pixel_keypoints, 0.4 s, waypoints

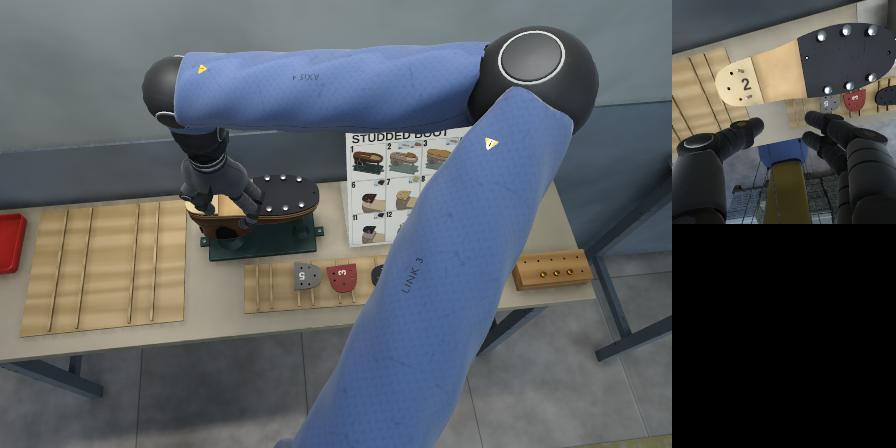R -212 -25 970, -3 45 89, 98 17 -6, 52, tips 0 -38 177, 15 36 178, -15 36 178. Base. Camera 1898, 2 -46 -89

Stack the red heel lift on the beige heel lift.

R437488492429516500455545486t500500500i500500500m500500500 B500500500
